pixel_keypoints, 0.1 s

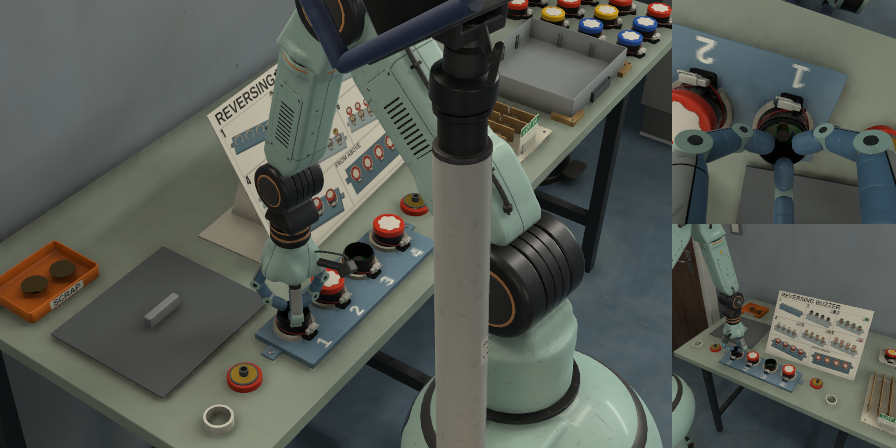R -67 135 1673, -1 78 62, -77 39 -50, 20, tips 0 -18 132, 16 9 132, -16 9 132. Base. Camera 1996, 1 -78 -62

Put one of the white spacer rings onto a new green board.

R454538499467617500444636499t500500500i500500501m500500501
